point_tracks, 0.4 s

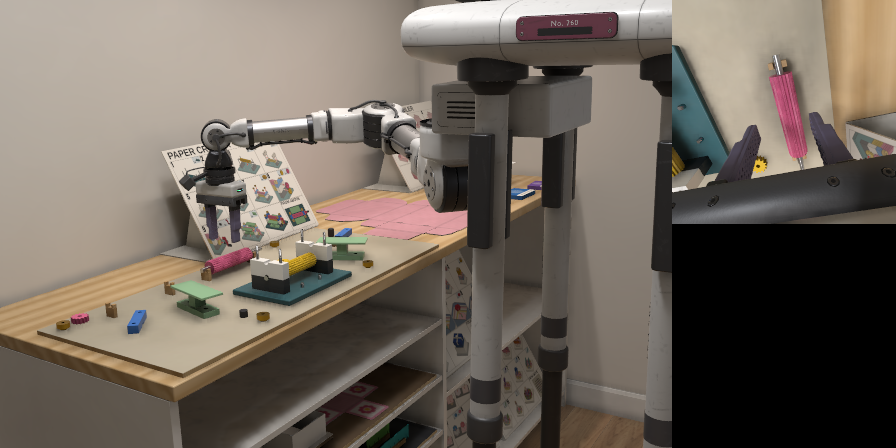R -249 25 1746, 4 97 23, -82 -10 56, 56. Base. Camera 1381, -4 -97 -23
0: (219.3, 181.3, 1.718)
1: (236.2, 236.1, 1.724)
2: (210.9, 232.5, 1.767)
base: (0.000, 0.000, 0.000)

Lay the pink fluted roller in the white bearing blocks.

0: (218.7, 185.2, 1.724)
1: (235.3, 239.9, 1.731)
2: (210.2, 236.0, 1.774)
